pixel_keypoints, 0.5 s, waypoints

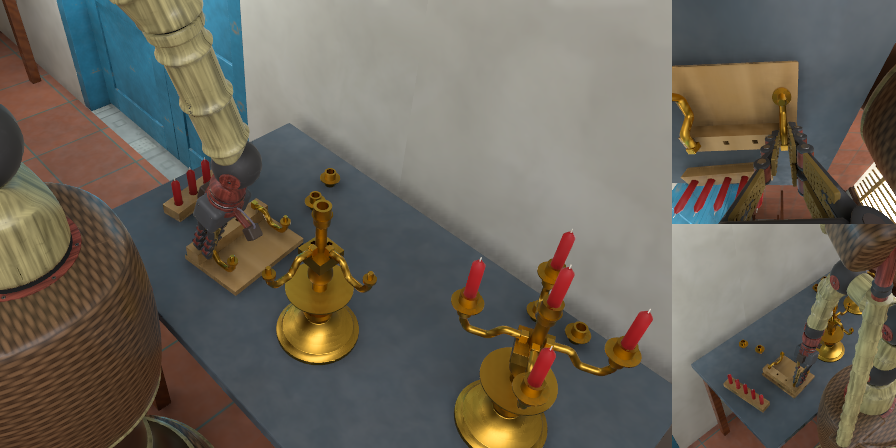R -253 39 1233, -33 49 80, -63 52 -58, 11. Base. Camera 1700, 4 -72 -70

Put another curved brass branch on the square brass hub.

R380442452378490455369497461
